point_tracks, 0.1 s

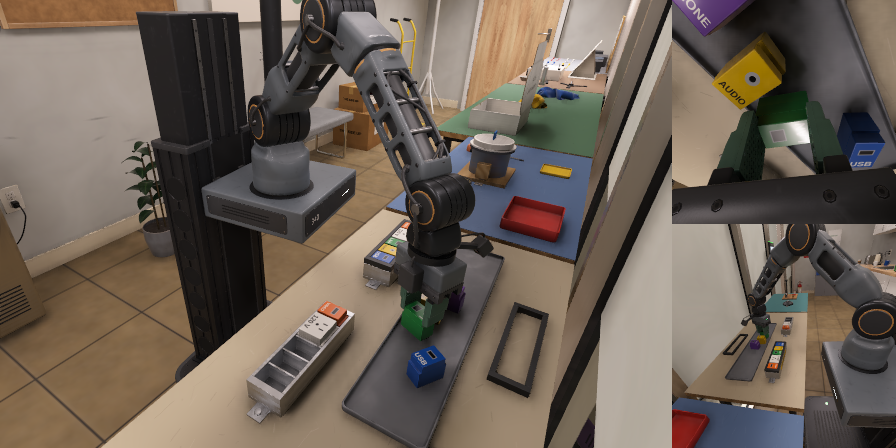R 139 134 636, -2 87 49, 56 41 -72, 39. Base. Camera 481, 2 -87 -49
0: (431.7, 242.9, 0.577)
1: (408.3, 296.3, 0.657)
2: (434.6, 316.9, 0.615)
base: (0.000, 0.000, 0.000)

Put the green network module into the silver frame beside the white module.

0: (433.0, 227.0, 0.565)
1: (410.5, 284.2, 0.642)
2: (434.4, 302.5, 0.604)
